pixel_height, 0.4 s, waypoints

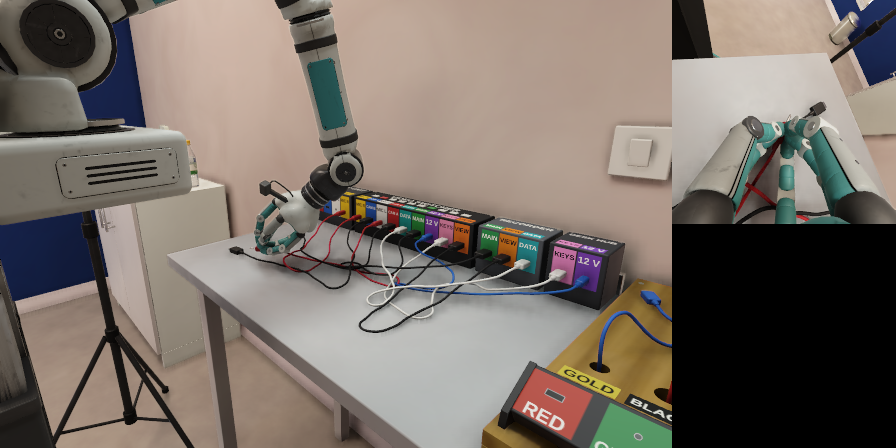R -165 301 844, -72 68 12, 36 22 90, 6, tips 0 -10 145, 10 -4 144, 5 7 145, -4 14 146, -12 -8 146. Base. Camera 350, -1 29 96, 100 3 0

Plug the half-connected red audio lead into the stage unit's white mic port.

R272219071500553501494t500506497i490503494m493492494r504486493l512508493 B500500500
